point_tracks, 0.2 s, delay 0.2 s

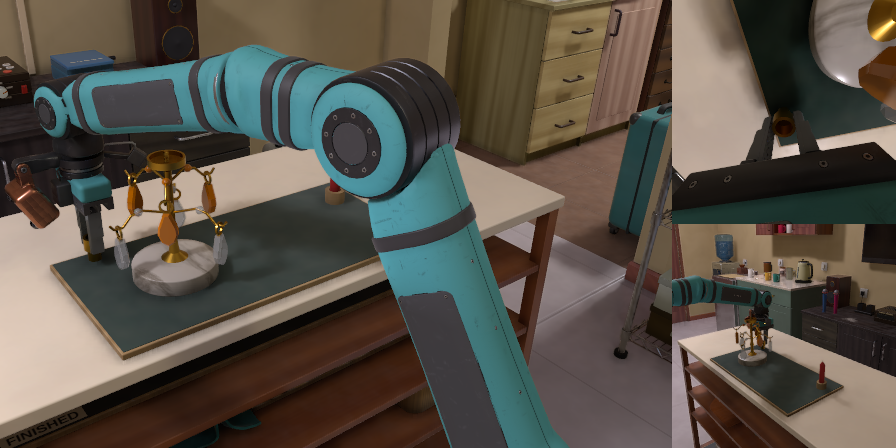R -389 27 1147, -3 89 46, 61 38 -70, 28. Camera 615, 3 -88 -47
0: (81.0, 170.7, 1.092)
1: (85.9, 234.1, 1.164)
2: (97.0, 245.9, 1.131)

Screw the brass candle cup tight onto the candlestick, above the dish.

0: (79.8, 163.7, 1.086)
1: (85.2, 228.3, 1.156)
2: (95.3, 238.7, 1.127)
